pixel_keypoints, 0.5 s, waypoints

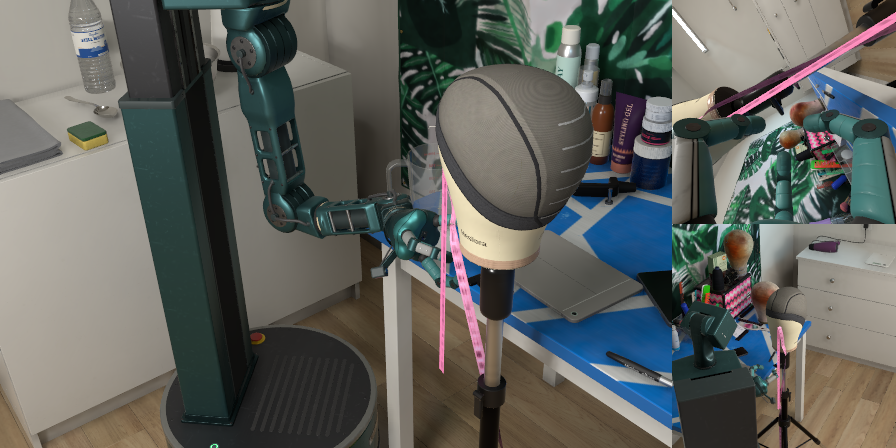R 204 58 1273, 62 37 -70, 72 10 69, 49, tips 0 -32 142, 29 17 143, -29 17 143. Camera 833, -6 -86 -51

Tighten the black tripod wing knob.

R588526476626570474651574471t500500497i498499494m502499494
